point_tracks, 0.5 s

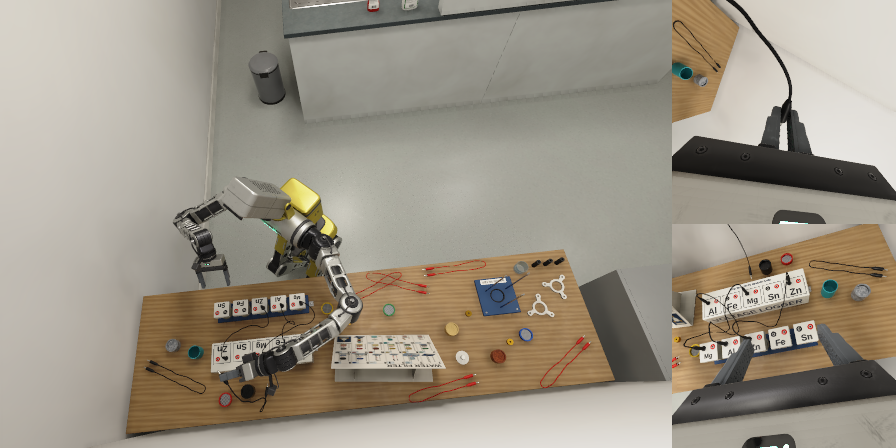R -484 240 1439, 10 90 43, -99 11 0, 90. L -350 483 1130, -93 34 16, -21 -13 -97, 11. Base. Camera 2467, -5 -42 -91
0: (207.4, 257.1, 1.387)
1: (228.4, 281.1, 1.439)
2: (201.3, 284.1, 1.439)
10: (258.4, 365.2, 1.111)
11: (221.9, 376.9, 1.115)
12: (226.9, 374.1, 1.145)
base: (0.000, 0.000, 0.000)

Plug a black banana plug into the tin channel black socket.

0: (207.4, 257.0, 1.387)
1: (228.4, 281.1, 1.439)
2: (201.3, 284.1, 1.439)
10: (256.3, 338.3, 1.038)
11: (213.9, 347.0, 1.022)
12: (216.3, 348.4, 1.039)
